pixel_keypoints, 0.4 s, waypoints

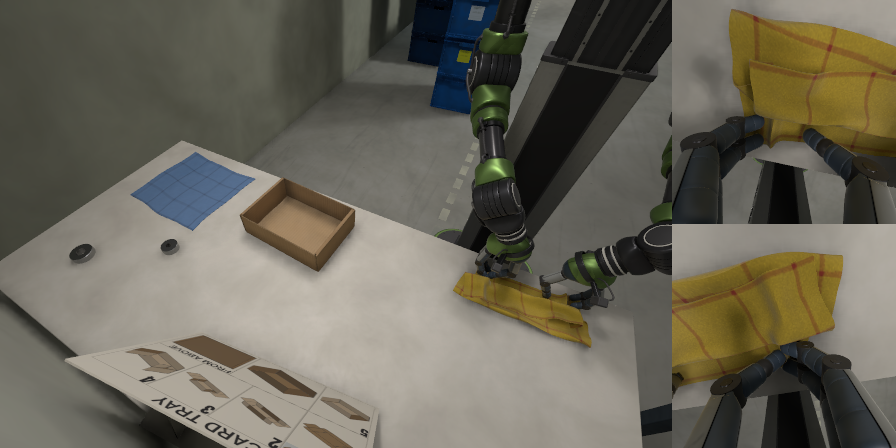R 389 123 779, 0 64 77, -83 -43 36, 0, tips 0 -7 146, 12 5 147, -12 4 147. L 536 174 733, 3 66 75, -94 -24 24, 41, tips 0 29 144, 12 -29 145, -12 -29 145. Base. Camera 693, -2 -66 -76

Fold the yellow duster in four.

R671530504655574504647568504t500515493i500489495m500489494 L749566505711604500729611508t500488498i500511499m500511499 B500500500
